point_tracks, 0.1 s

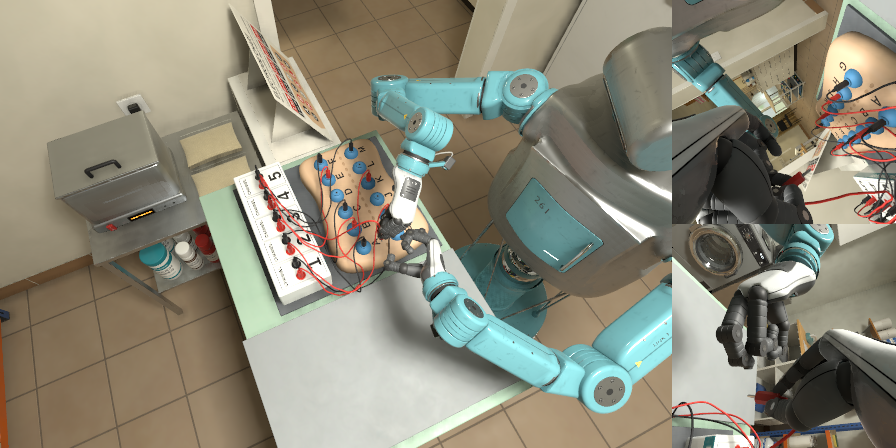R 96 12 847, -43 53 73, -9 78 -62, 0, tips 15 36 124, 16 57 125, 7 45 63. L 119 44 848, -79 -28 55, -56 71 -43, 24, tips 17 -20 106, 17 -74 108, 6 -44 74. Base. Camera 1896, -3 -45 -89
0: (413.9, 195.2, 0.759)
1: (381.2, 225.0, 0.853)
2: (381.0, 232.5, 0.841)
3: (0.015, 0.036, 0.124)
4: (0.016, 0.057, 0.125)
5: (0.007, 0.045, 0.063)
10: (445.6, 263.4, 0.783)
11: (386.5, 251.9, 0.839)
12: (397.0, 236.4, 0.858)
13: (0.017, -0.020, 0.106)
14: (0.017, -0.074, 0.108)
15: (0.006, -0.044, 0.074)
base: (0.000, 0.000, 0.000)

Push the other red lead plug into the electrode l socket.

0: (410.8, 180.5, 0.773)
1: (378.6, 211.7, 0.866)
2: (378.7, 219.0, 0.853)
3: (0.018, 0.057, 0.116)
4: (0.020, 0.036, 0.116)
10: (464.3, 269.3, 0.765)
11: (403.2, 259.0, 0.825)
12: (413.1, 242.4, 0.843)
13: (0.016, -0.019, 0.107)
15: (0.006, -0.043, 0.073)
